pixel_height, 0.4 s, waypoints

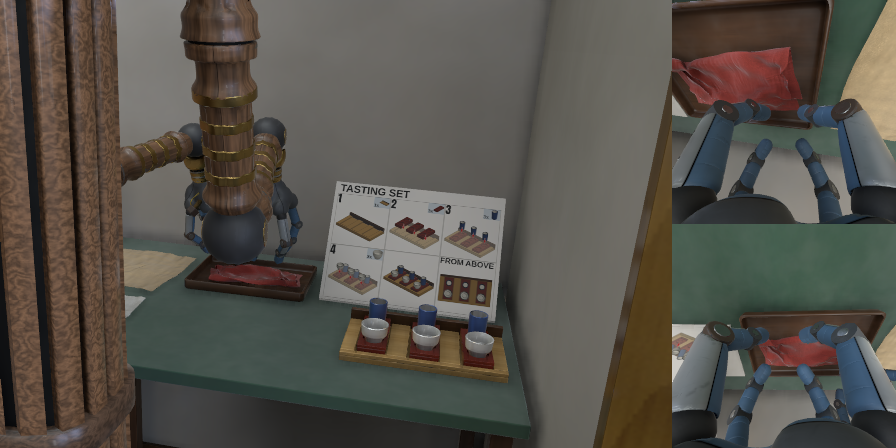R -128 499 1441, 3 99 14, -58 -10 81, 66, tips 0 -43 179, 43 0 179, 0 42 179, -42 0 178. L -269 533 1586, 21 96 18, -78 28 -56, 60, tips 0 40 179, 40 0 179, 0 -40 179, -39 1 179. Base. Camera 617, 2 28 96, 100 -6 0

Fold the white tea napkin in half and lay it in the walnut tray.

R267248118500500500501t500502500i499500500m500500500r500500500 L204234107490500522499t500499500i499500500m500501500r501500500 B500500500
